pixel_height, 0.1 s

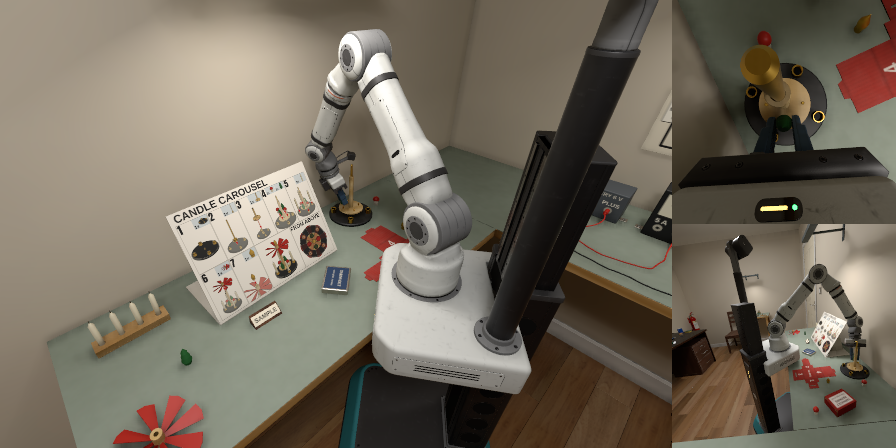R 19 651 1074, 34 93 15, 38 0 -92, 22. Base. Camera 725, 0 58 82, 100 1 0

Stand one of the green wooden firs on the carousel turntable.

R342199072500500500478 B500500500
